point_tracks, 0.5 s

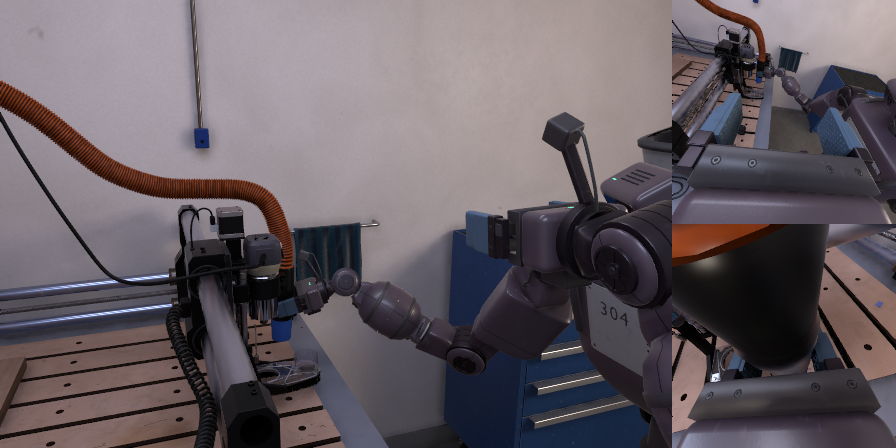R -140 203 1338, -95 31 -8, -16 -24 96, 54. L 198 0 577, -28 -13 95, 96 -11 27, 94. Camera 685, -1 -97 -24
0: (324.5, 288.1, 1.348)
1: (280.2, 309.4, 1.302)
2: (278.4, 297.9, 1.374)
10: (601.0, 241.5, 0.463)
11: (561.8, 217.6, 0.592)
12: (470.7, 229.4, 0.562)

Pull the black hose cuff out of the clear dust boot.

0: (300.2, 306.8, 1.353)
1: (256.0, 329.5, 1.315)
2: (255.6, 318.8, 1.376)
10: (601.2, 241.2, 0.463)
11: (562.0, 217.4, 0.592)
12: (470.9, 229.1, 0.562)
